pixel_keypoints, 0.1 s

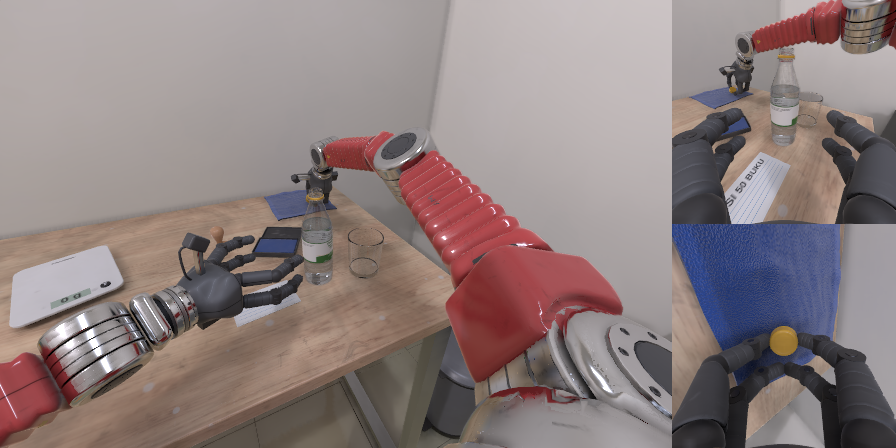R -71 -92 936, -20 42 88, -25 -89 37, 26, tips 18 -21 147, 18 21 147, -18 6 143, -18 -6 143. L -112 61 461, 54 -28 79, 84 26 -48, 94, tips 18 55 146, 18 -55 147, -18 -55 147, -18 56 147. Camera 404, 0 -88 -48

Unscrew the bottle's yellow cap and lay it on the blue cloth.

R484430501479465504477454498t500512496i501482494m500496498r500504498 L370603501461570498410536503t500500500i500500500m500500500r500500500
